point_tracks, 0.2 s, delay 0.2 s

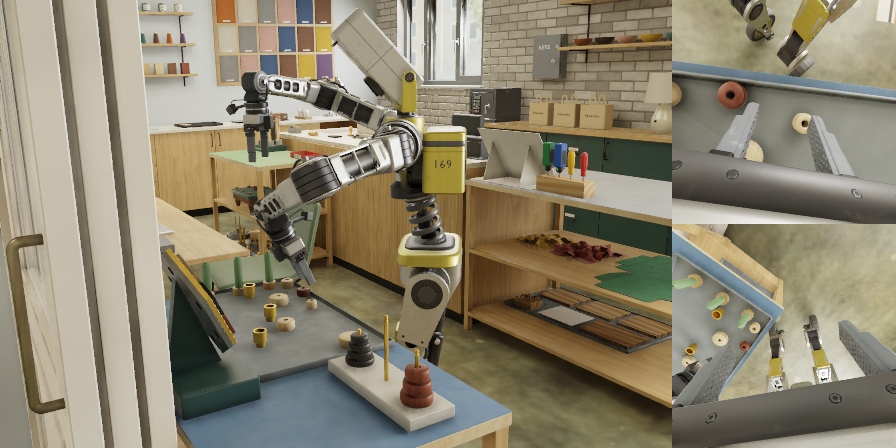R -224 -199 1897, 3 97 23, 19 -23 95, 110. L -78 135 1684, 41 83 37, 41 19 -89, 53. Base. Camera 1417, -3 -97 -23
0: (255.7, 112.5, 1.869)
1: (250.8, 157.4, 1.835)
2: (264.5, 151.5, 1.959)
10: (284.2, 237.0, 1.640)
11: (310.0, 279.2, 1.651)
12: (299.7, 271.8, 1.716)
base: (0.000, 0.000, 0.000)

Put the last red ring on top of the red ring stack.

0: (255.7, 112.5, 1.869)
1: (250.9, 157.3, 1.835)
2: (264.6, 151.5, 1.959)
10: (282.1, 236.7, 1.705)
11: (307.3, 276.9, 1.721)
12: (296.3, 269.8, 1.784)
